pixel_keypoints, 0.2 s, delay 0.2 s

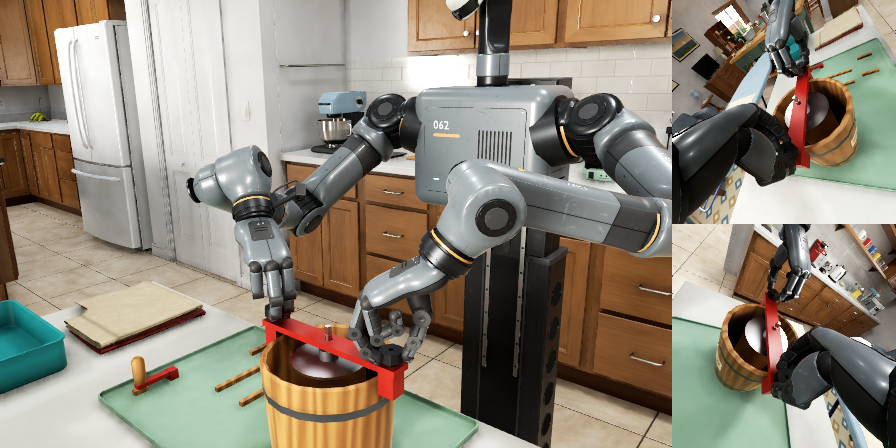R -89 125 857, 4 96 27, 31 24 -92, 21, tips 18 29 123, 25 65 124, 6 68 124, -13 42 57. L 72 159 708, 2 96 27, 99 2 -17, 22, tips 16 -29 123, 26 -69 125, 6 -66 124, -14 -43 56. Camera 576, -3 -96 -26

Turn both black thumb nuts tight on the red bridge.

R435507500443615491438625506t501519494i500493498m500491497r500501500 L555550502564688497545679508t503482495i499511497m500507497r500500500
